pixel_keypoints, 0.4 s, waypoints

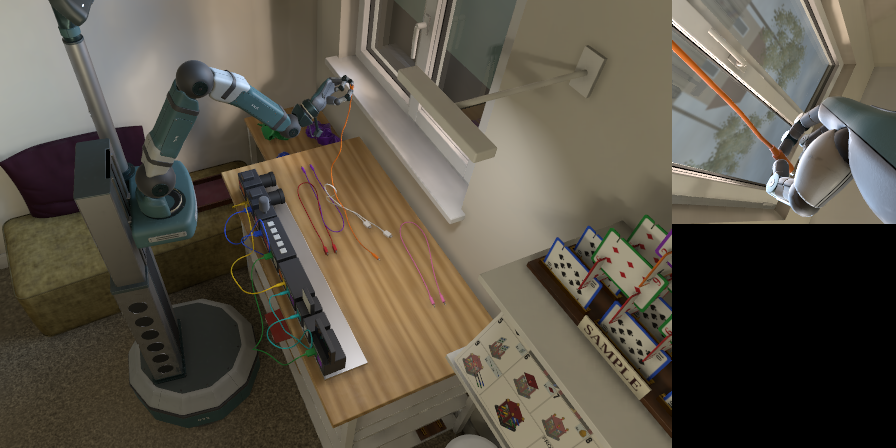R 56 -424 1638, 93 -5 -36, 5 -96 27, 0, tips 17 35 106, 21 55 108, 6 45 63. Base. Camera 2351, 4 -66 -75

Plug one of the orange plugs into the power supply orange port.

R482297493517295493518283494t502509496i500490494m500500500 B500500500
